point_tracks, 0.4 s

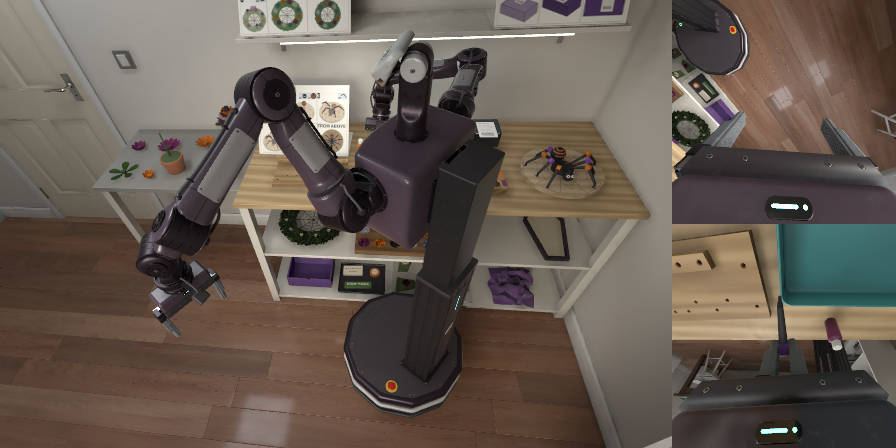R 160 -291 1446, -9 92 38, 99 11 -5, 13. L -304 194 819, 8 67 74, -67 58 -46, 110. Base. Camera 1031, -7 -67 -74
0: (379.7, 117.5, 1.401)
1: (371.5, 148.5, 1.447)
2: (379.8, 149.4, 1.445)
10: (177.1, 280.4, 0.731)
11: (172.7, 331.4, 0.789)
12: (222.0, 291.0, 0.849)
base: (0.000, 0.000, 0.000)

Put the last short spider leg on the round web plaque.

0: (405.6, 121.5, 1.391)
1: (396.4, 152.5, 1.435)
2: (401.5, 153.4, 1.434)
10: (177.1, 280.5, 0.730)
11: (172.7, 331.5, 0.789)
12: (222.0, 291.1, 0.849)
